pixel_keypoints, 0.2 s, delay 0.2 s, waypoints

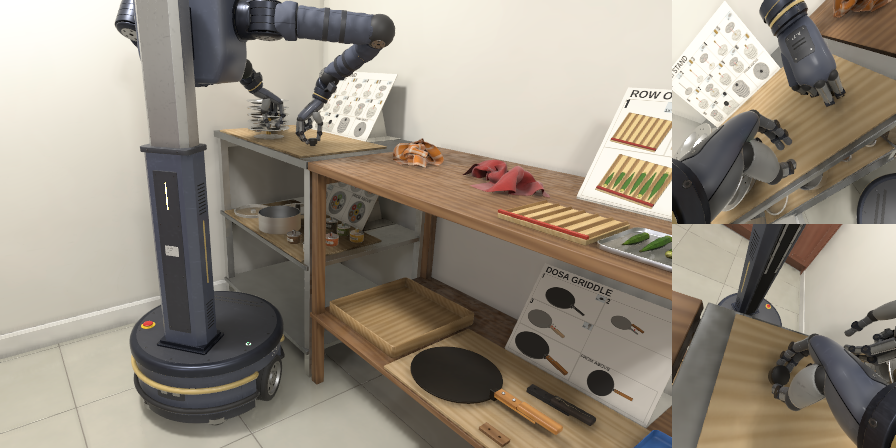R -84 -306 1720, 18 91 36, -96 25 -15, 25, tips 15 28 124, 24 69 125, 5 67 124, -10 40 61, -21 40 55. L -232 -369 1765, -2 94 33, -86 16 -49, 22, tips 15 -28 124, 23 -65 126, 6 -65 125, -10 -40 66, -21 -39 59. Base. Camera 1168, 2 -95 -33

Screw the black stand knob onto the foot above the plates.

R470286493480335498472338495t503520494i498486497m500490497r500501496l500501497 L436300500430350498444349501t500500500i500500500m500500500l500500500 B501500500
